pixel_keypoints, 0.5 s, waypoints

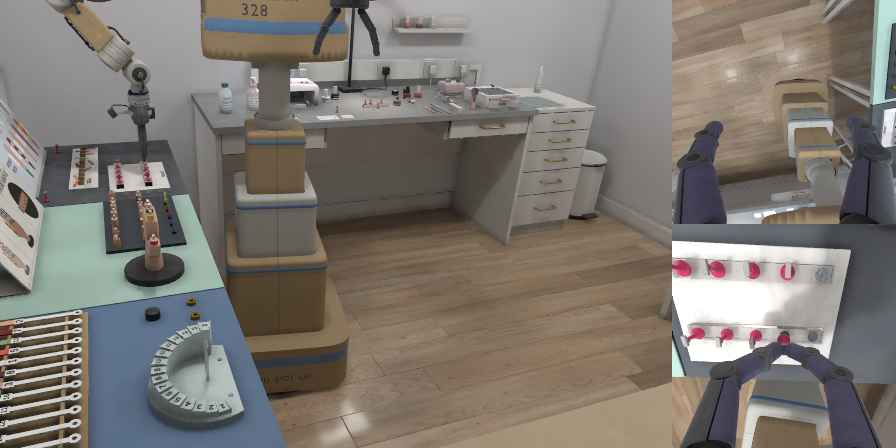R -570 -211 1724, -6 90 43, -36 -42 83, 1, tips 0 -9 145, 0 8 146. L 26 -421 1406, -5 90 43, -98 4 -19, 126, tips 0 75 146, 0 -74 147. Base. Camera 1412, 5 -90 -43

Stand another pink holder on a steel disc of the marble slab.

R305338503308397505308396501t500507497i500490495 L513160500480238500539240500 B500500500
